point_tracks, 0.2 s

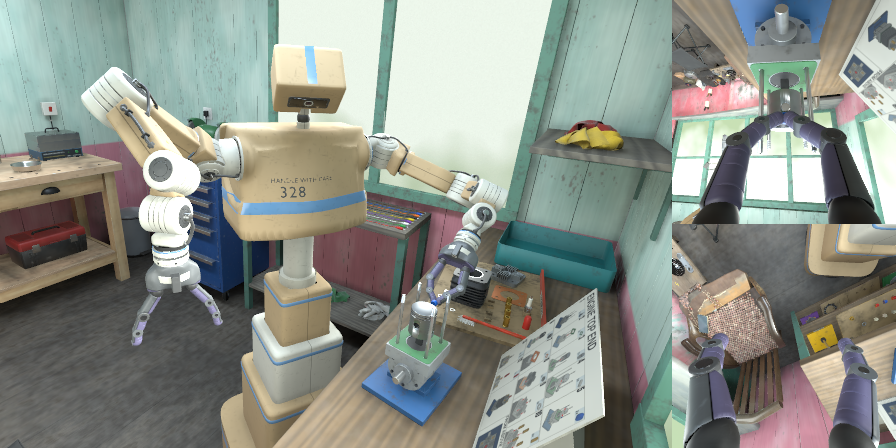R -305 202 752, -6 93 36, 87 -13 47, 126, tips 0 -74 146, 0 74 147. L 237 172 904, -53 79 -31, 76 27 -59, 0, tips 0 7 146, 0 -7 147. Base. Camera 1519, 6 -93 -36
0: (172.3, 272.5, 0.708)
1: (136.3, 337.0, 0.718)
2: (216.4, 317.9, 0.786)
3: (0.000, -0.074, 0.146)
4: (0.000, 0.074, 0.147)
10: (458.4, 254.8, 0.941)
11: (440.4, 298.4, 0.898)
12: (432.6, 295.1, 0.910)
13: (0.000, 0.007, 0.146)
14: (0.000, -0.007, 0.147)
base: (0.000, 0.000, 0.000)

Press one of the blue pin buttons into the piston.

10: (458.5, 255.0, 0.941)
11: (440.4, 298.6, 0.898)
12: (432.5, 295.2, 0.910)
13: (0.000, -0.004, 0.141)
14: (0.000, 0.010, 0.138)
